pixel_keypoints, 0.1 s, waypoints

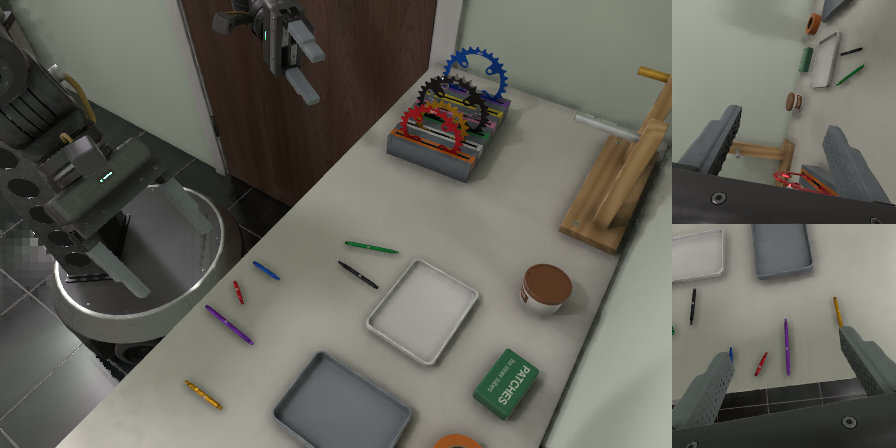R -185 33 558, 57 73 37, -53 67 -52, 90. L -34 -216 729, 49 76 -41, -12 53 84, 70. Camera 594, -3 -63 -78

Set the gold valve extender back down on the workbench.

done
